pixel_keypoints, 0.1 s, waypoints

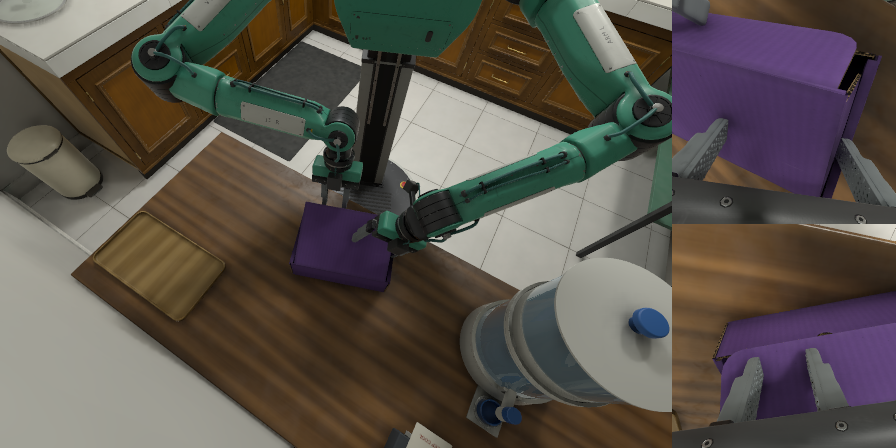R -3 -57 799, -7 67 74, 98 18 -8, 40. L 96 51 756, -44 34 83, 88 37 31, 99. Base. Camera 806, 3 -46 -89

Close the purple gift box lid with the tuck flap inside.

R501414520486466517509473517 L562506510559543508514519519 B500500500
